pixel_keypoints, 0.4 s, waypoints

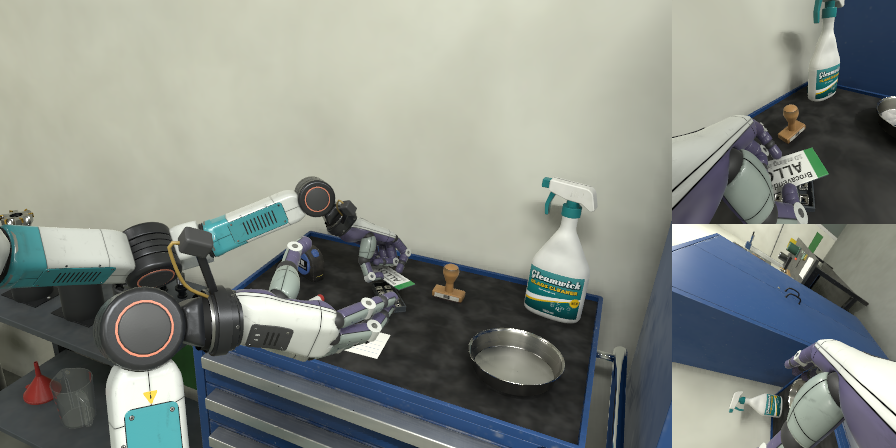R 10 55 615, 49 -43 76, 82 53 -23, 93, tips 15 -10 122, 21 103 119, 4 105 123, -13 105 119, -28 101 98. L 107 107 1109, 28 96 -5, -82 21 -54, 15, tips 17 -23 104, 17 -72 105, 7 -33 78, -8 -29 71, -17 -31 63. Camera 1560, 2 -91 -40

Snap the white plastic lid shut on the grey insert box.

R448668502 L534490537543577540552574531t499497499i500504499m500500497r500500498l500500500
